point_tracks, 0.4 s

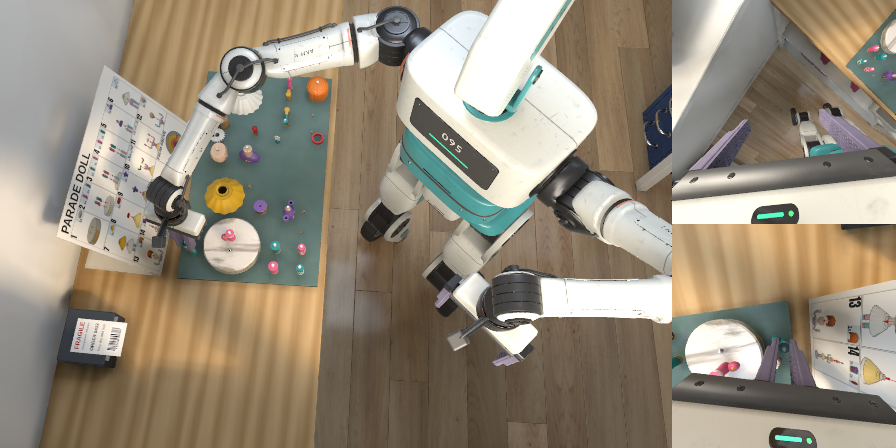R -370 48 1455, -6 43 90, -94 -33 9, 19. L 237 185 1036, -2 33 94, -69 -69 23, 128. Base. Camera 1436, 2 -33 -94
0: (176.3, 221.5, 1.346)
1: (192.3, 245.1, 1.453)
2: (177.9, 239.9, 1.456)
10: (487.9, 315.3, 0.923)
11: (439.3, 297.8, 1.053)
12: (501.5, 359.4, 1.019)
base: (0.000, 0.000, 0.000)

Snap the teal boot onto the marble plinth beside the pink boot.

0: (174.7, 217.5, 1.313)
1: (187.1, 240.5, 1.420)
2: (180.0, 236.9, 1.423)
